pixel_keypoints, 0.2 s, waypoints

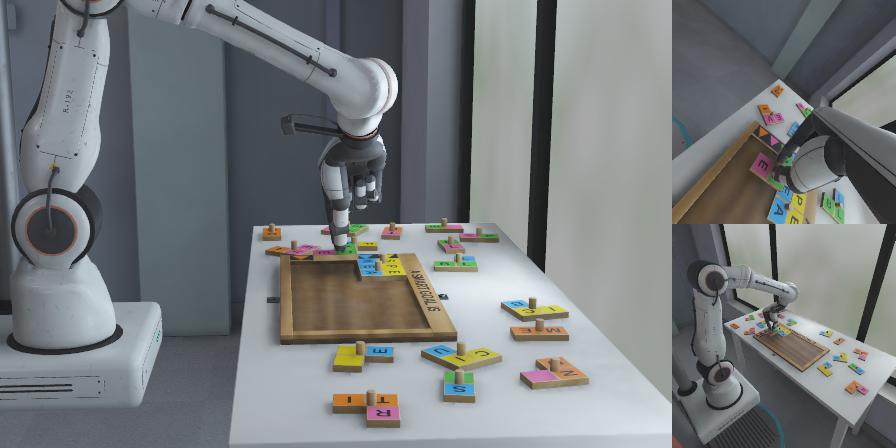R 5 20 1671, 1 97 22, -13 -22 97, 0, tips 22 52 177, 23 79 179, 9 64 92, -14 60 82, -31 59 74. Base. Camera 448, 0 -98 -22

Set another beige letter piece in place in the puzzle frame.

R502420501503528500501523500t501507498i501493498m500500500r500500500l500500500 B500500500
